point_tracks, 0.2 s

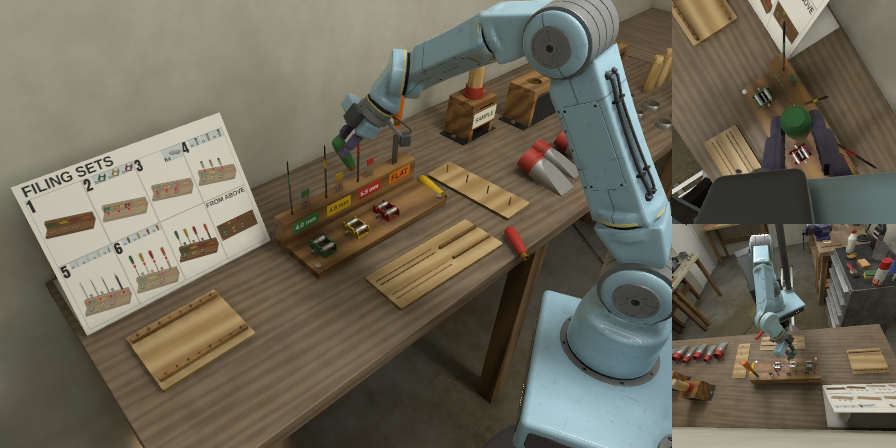R 15 -148 1102, -58 66 47, -30 -71 63, 25. Camera 819, -1 -77 -63
0: (379.6, 103.4, 1.045)
1: (346.1, 156.4, 1.088)
2: (339.2, 142.1, 1.116)

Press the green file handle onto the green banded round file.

0: (368.4, 98.0, 1.030)
1: (326.0, 143.3, 1.073)
2: (324.0, 137.1, 1.086)
